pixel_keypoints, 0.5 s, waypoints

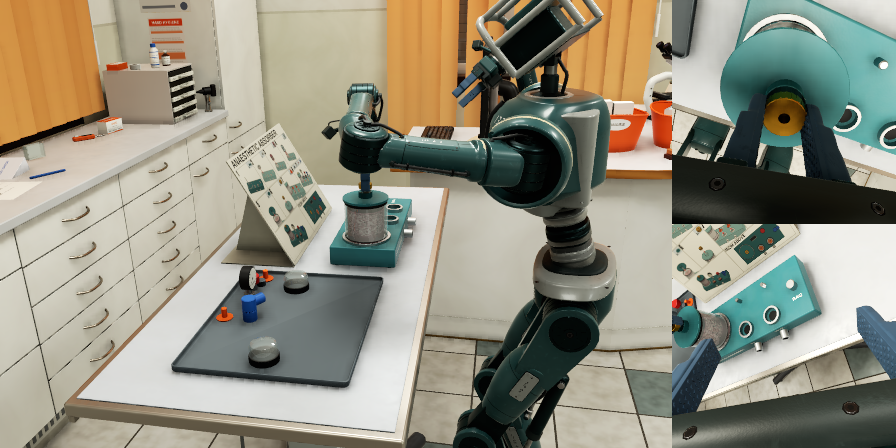R 345 -350 1804, -71 67 21, 33 5 94, 110. L 71 -96 1567, 4 94 35, 6 -35 93, 29. Base. Camera 659, -4 -93 -35

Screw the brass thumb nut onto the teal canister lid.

R655264500 L527367500532438488524440512 B500500500
